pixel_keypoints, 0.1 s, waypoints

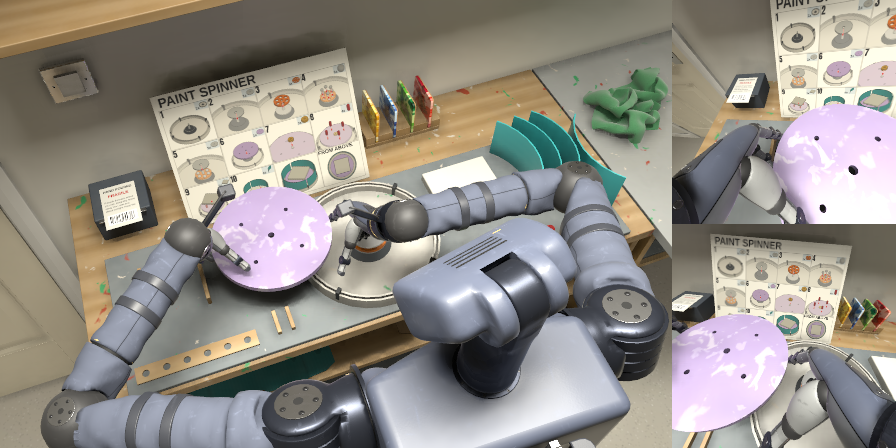R 2 37 1297, -46 63 62, -13 -74 66, 96, tips 16 -24 118, 19 111 122, 4 131 119, -9 33 67, -20 34 62. L -217 53 1284, 44 41 80, 70 40 -59, 96, tips 16 24 118, 22 -110 122, 4 -123 122, -10 -63 121, -19 -34 62. Base. Camera 1199, -3 -58 -82

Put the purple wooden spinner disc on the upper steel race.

R552460503527555501515489501t500500500i508493503m500500500r500501499l501501500 L377491504433549503396511504t500500500i497502501m500500500r501506499l500500500 B500500500
